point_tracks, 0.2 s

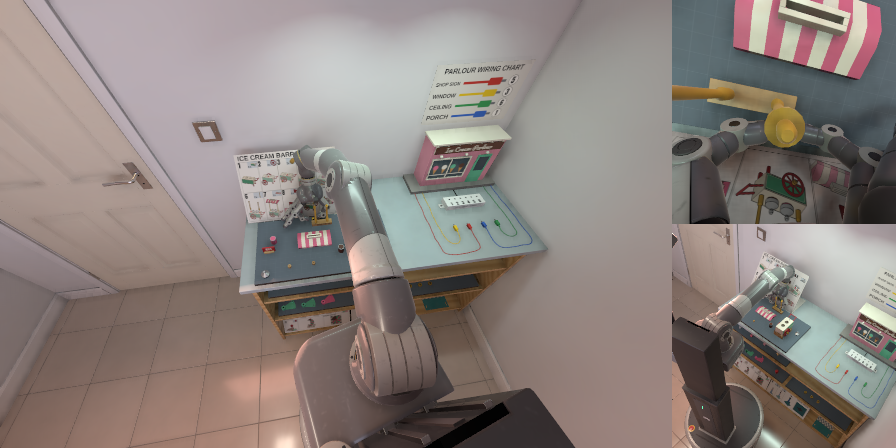R -106 -24 1113, 4 84 54, -95 20 -24, 26, tips 0 -26 158, 30 124 157, 0 23 160, -30 125 157. Base. Head -21 52. Camera 882, 0 -62 -78
0: (309.0, 193.9, 1.048)
1: (316.5, 216.8, 1.119)
2: (306.7, 218.8, 1.108)
3: (0.000, -0.026, 0.158)
4: (0.030, 0.124, 0.157)
5: (0.000, 0.023, 0.160)
6: (-0.030, 0.125, 0.157)
base: (0.000, 0.000, 0.000)
head: (-0.372, 0.902)

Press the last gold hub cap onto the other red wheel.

0: (309.2, 194.5, 1.050)
1: (316.6, 217.3, 1.121)
2: (306.7, 219.3, 1.110)
4: (0.030, 0.124, 0.158)
6: (-0.030, 0.124, 0.157)
head: (-0.371, 0.902)
